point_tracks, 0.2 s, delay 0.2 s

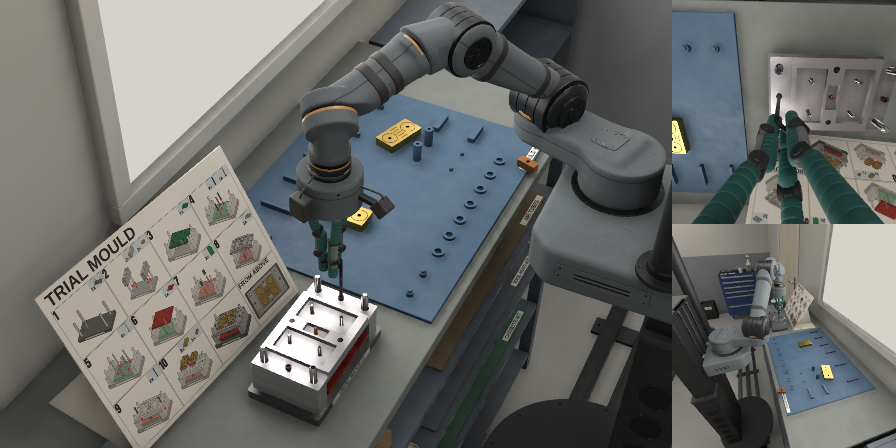R -8 66 1675, 0 74 67, 27 65 -71, 9. Base. Camera 1331, -1 -74 -67
0: (329.3, 208.0, 1.594)
1: (327.5, 258.0, 1.685)
2: (332.3, 270.3, 1.665)
base: (0.000, 0.000, 0.000)

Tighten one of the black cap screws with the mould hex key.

0: (333.1, 202.5, 1.605)
1: (337.6, 255.1, 1.692)
2: (329.9, 261.9, 1.681)
